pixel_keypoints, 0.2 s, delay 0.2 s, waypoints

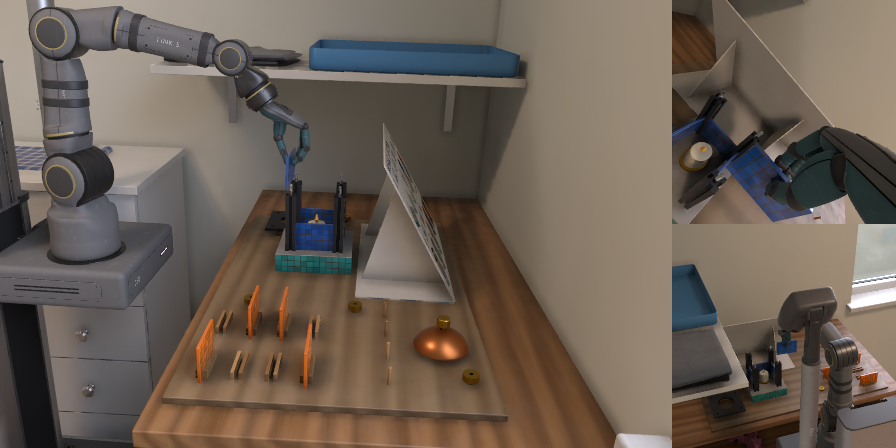R -88 -128 1186, -3 94 33, 100 4 -3, 2, tips 13 32 104, 20 47 105, 6 46 105. Base. Camera 1344, 3 -94 -34

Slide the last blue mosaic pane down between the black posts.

R458304570454391568461391569t500504499i499497499m500498499
